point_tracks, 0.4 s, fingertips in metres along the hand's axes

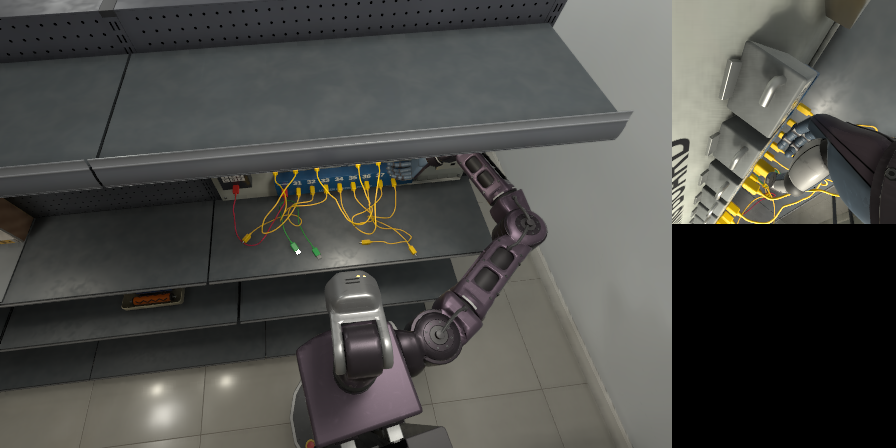R 159 -182 969, -98 -5 18, 15 39 91, 31, tips 13 18 104, 19 63 105, 3 61 105, -10 61 102, -23 63 92. Base. Camera 2001, -1 -50 -87
0: (432.5, 160.9, 0.948)
1: (389.9, 155.3, 0.946)
2: (389.8, 165.2, 0.992)
3 thumb: (0.013, 0.018, 0.104)
4 index: (0.019, 0.063, 0.105)
5 middle: (0.003, 0.061, 0.105)
6 ring: (-0.010, 0.061, 0.102)
7 little: (-0.023, 0.063, 0.092)
base: (0.000, 0.000, 0.000)

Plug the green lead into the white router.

0: (439.3, 155.4, 0.922)
1: (394.7, 162.8, 0.937)
2: (397.8, 167.7, 0.984)
4 index: (0.017, 0.061, 0.105)
6 ring: (-0.010, 0.062, 0.102)
